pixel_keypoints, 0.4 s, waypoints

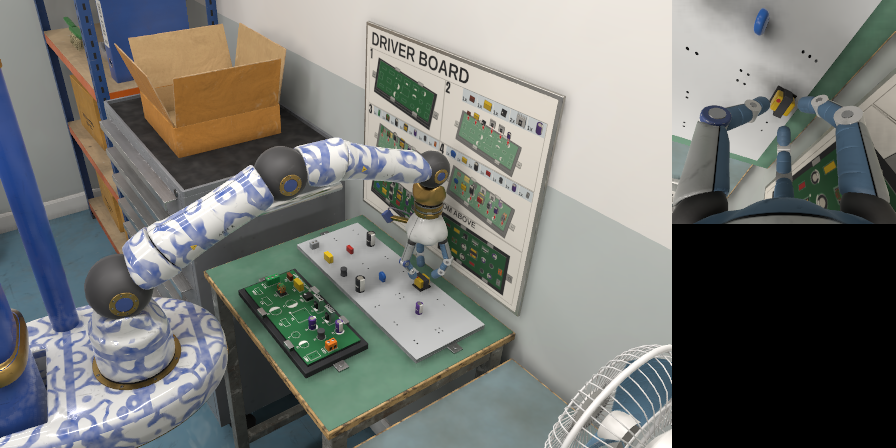R 195 100 1363, 1 84 55, 84 -31 45, 38, tips 0 -27 147, 23 13 147, -23 13 146. Base. Camera 879, -1 -84 -55

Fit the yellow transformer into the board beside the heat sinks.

R588509507574582506596568508t500500500i500500500m500500500 B500500500
